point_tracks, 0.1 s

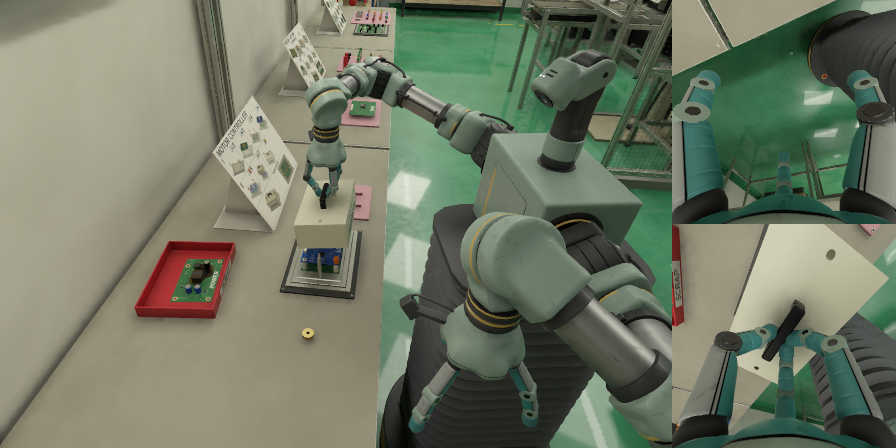R -24 -81 1076, -1 79 61, 99 8 -9, 8, tips 0 -17 147, 6 7 143, -6 7 142. L 169 217 563, -1 79 61, -5 -61 79, 142, tips 0 82 147, 71 -41 147, -71 -41 147. Base. Camera 823, 1 -79 -61
0: (325.3, 147.9, 1.003)
1: (319.9, 190.3, 1.077)
2: (330.8, 191.2, 1.075)
3: (0.000, -0.017, 0.147)
4: (0.006, 0.007, 0.143)
5: (-0.006, 0.007, 0.142)
10: (483.8, 329.9, 0.490)
11: (447.3, 337.6, 0.627)
12: (483.6, 451.9, 0.499)
13: (0.000, 0.082, 0.147)
14: (0.071, -0.041, 0.147)
15: (-0.071, -0.041, 0.147)
base: (0.000, 0.000, 0.000)

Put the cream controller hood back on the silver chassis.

0: (325.3, 152.9, 1.010)
1: (321.3, 195.0, 1.084)
2: (329.2, 195.6, 1.082)
3: (0.000, 0.004, 0.136)
4: (-0.008, -0.005, 0.132)
5: (0.007, -0.004, 0.132)
10: (484.0, 329.2, 0.490)
11: (447.5, 337.1, 0.628)
12: (483.8, 451.1, 0.499)
